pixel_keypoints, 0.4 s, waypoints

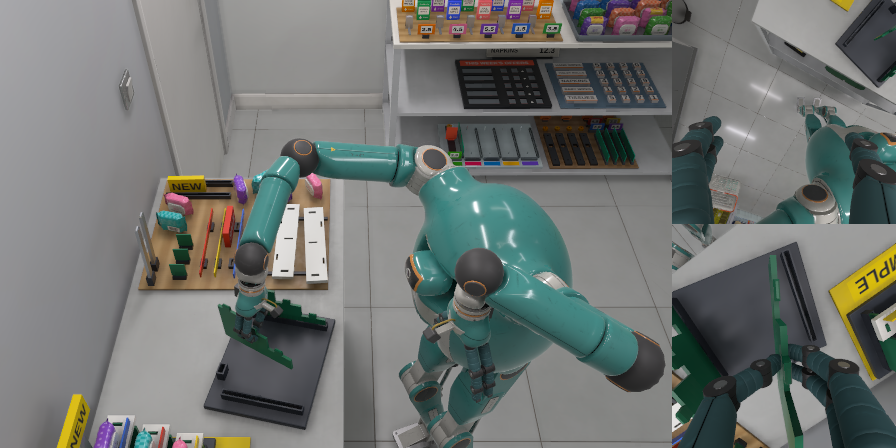R -197 257 1608, -6 77 63, -52 51 -68, 0, tips 0 -9 144, 12 8 146, -12 8 146. L 217 232 1181, 1 69 73, -40 -66 63, 126, tips 0 75 145, 12 -74 147, -12 -74 147. Base. Camera 1543, -1 -69 -73

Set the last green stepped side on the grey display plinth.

R416667491420713491417722490t500526484i500477487m500477487 L631637500
